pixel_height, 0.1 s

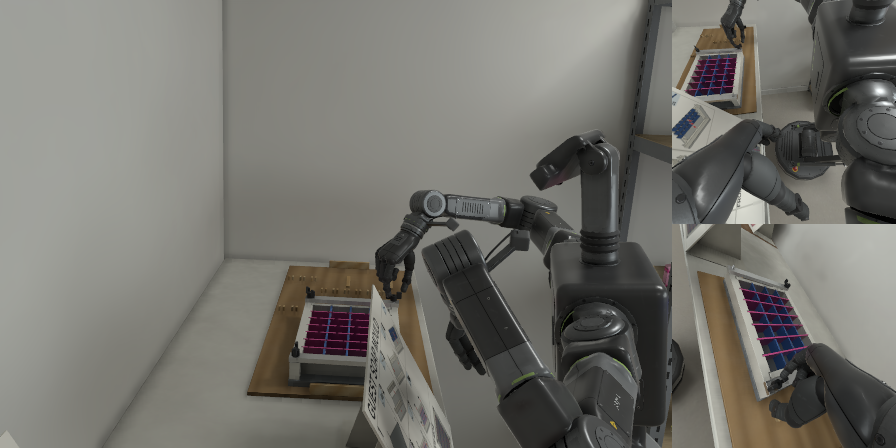R 163 562 1542, 0 100 0, -78 0 -62, 21, tips 15 21 124, 16 71 126, 6 44 75, -10 40 67, -22 39 60. L 276 459 938, 54 82 -19, 10 -30 -95, 96, tips 15 12 123, 21 -106 124, 4 -106 125, -13 -107 122, -28 -104 102. Base. Camera 659, 1 25 97, 100 -4 0

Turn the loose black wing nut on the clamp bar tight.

R394286097500500500503t500500500i498504501m500500500r500499499l500500500 L508365201 B500500500
